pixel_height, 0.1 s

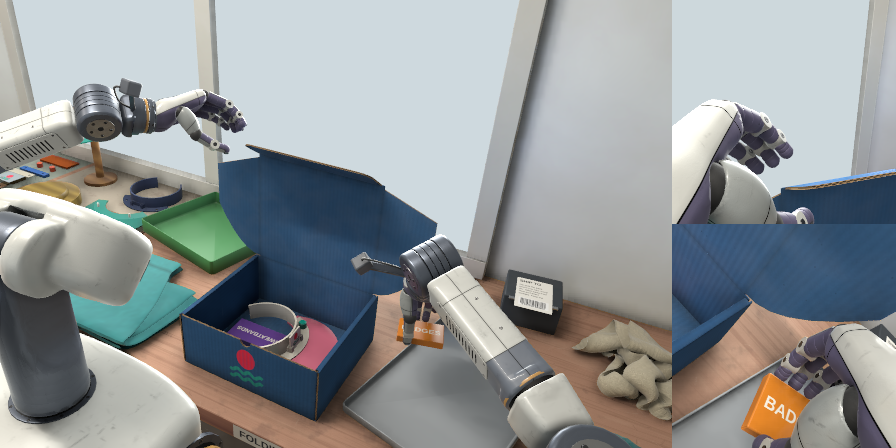R 164 603 739, 0 100 0, 19 0 98, 48, tips 16 14 124, 21 77 126, 4 77 125, -13 77 122, -28 90 109. L -172 334 924, 81 59 2, -35 50 -79, 45, tips 15 -16 124, 21 -77 125, 4 -77 126, -13 -77 122, -28 -80 109. Camera 739, 3 48 88, 100 -6 0

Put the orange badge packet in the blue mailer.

R375314148500491500485t500512499i500494499m500496500r500498500l500500500 L224140375481503504499t500500500i500499500m500499499r500500500
